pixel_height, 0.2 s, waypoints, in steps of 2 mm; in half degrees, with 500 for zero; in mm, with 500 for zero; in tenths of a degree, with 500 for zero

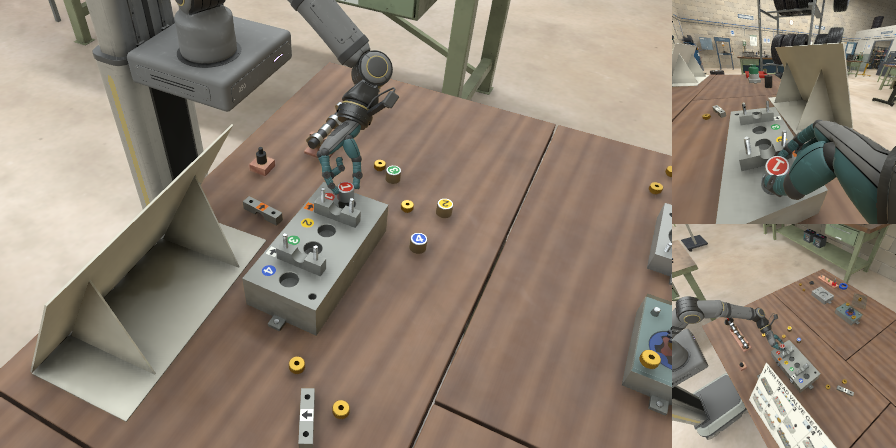R 19 680 785, 25 75 -62, -93 0 -38, 15, tips 12 20 104, 13 58 105, 5 37 53. Base. Camera 1635, 0 70 71, 100 0 0

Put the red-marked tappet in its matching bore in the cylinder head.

R345189475499500500485t501509498i501491498m500500501 B500500500
